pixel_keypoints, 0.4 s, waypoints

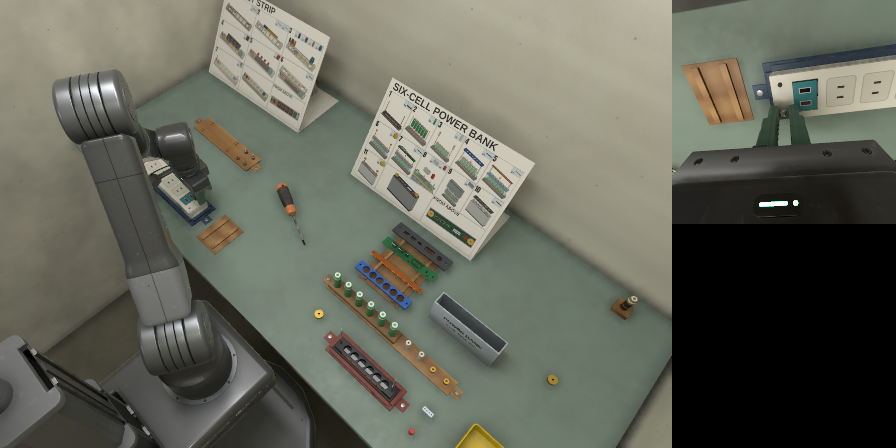R -367 -70 1315, -1 54 84, -69 -61 39, 12. Base. Camera 1944, 1 -54 -84

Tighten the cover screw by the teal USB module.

R352417500365463501362456498 B500500500
